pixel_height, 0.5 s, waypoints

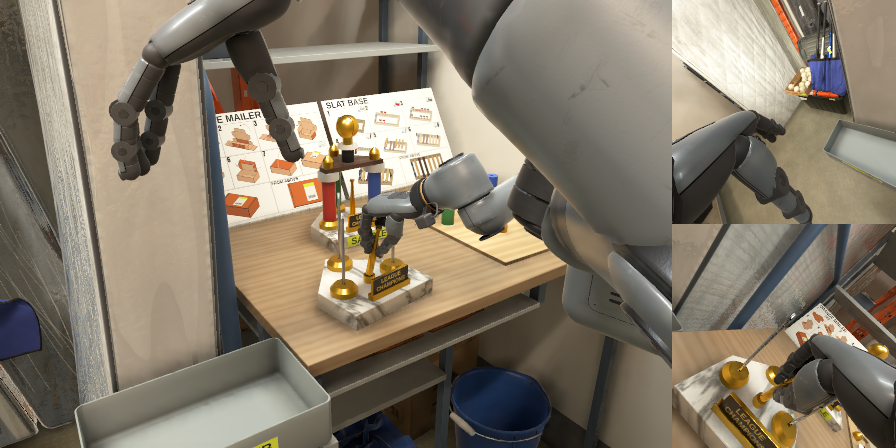R 61 401 863, -19 95 24, -77 -29 56, 2, tips 17 37 123, 24 56 125, 6 55 124, -14 43 56. L -99 101 412, 1 100 1, 100 -1 6, 96, tips 17 13 122, 29 -106 123, 6 -107 125, -18 -107 121. Base. Camera 509, -1 38 93, 100 3 0

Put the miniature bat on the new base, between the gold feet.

R375249103500500500498t502508498i499494498m500497499r500499500 L217149408 B500500500
